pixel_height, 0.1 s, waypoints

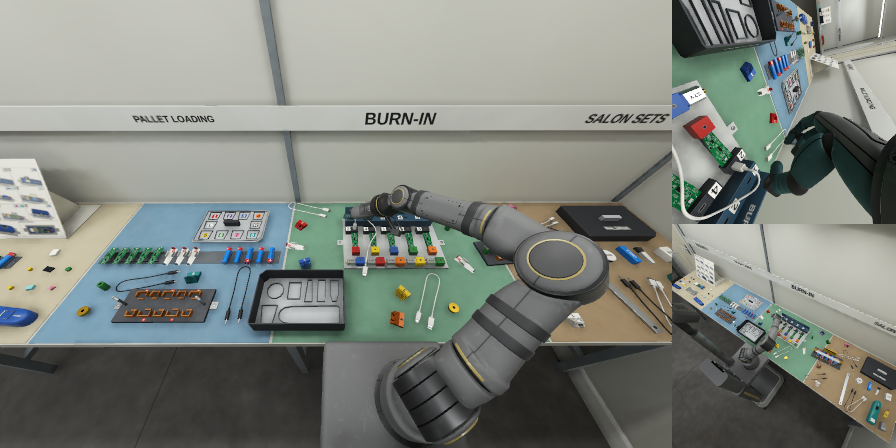R 76 547 516, 3 86 52, -100 0 5, 17, tips 14 19 90, 14 61 91, 6 37 62. Base. Head 0 48. Camera 698, 0 74 67, 100 0 0

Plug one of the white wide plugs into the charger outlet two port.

R365242131458482497501t499500500i500501500m500500500 B500500500 E498501
